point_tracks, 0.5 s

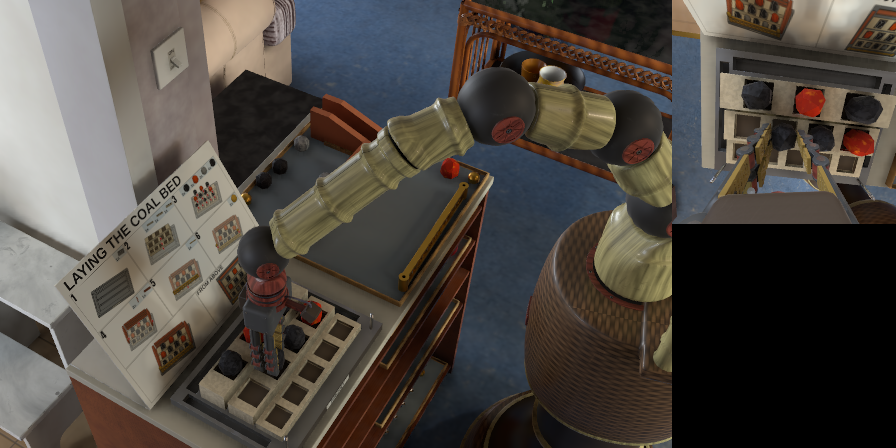R -114 231 1530, -1 68 74, 36 -69 63, 39. Base. Camera 1369, 1 -68 -73
0: (267.9, 311.9, 1.441)
1: (264.5, 365.1, 1.511)
2: (277.8, 339.2, 1.549)
base: (0.000, 0.000, 0.000)

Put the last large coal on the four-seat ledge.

0: (268.3, 315.1, 1.448)
1: (266.0, 365.9, 1.520)
2: (277.2, 343.9, 1.552)
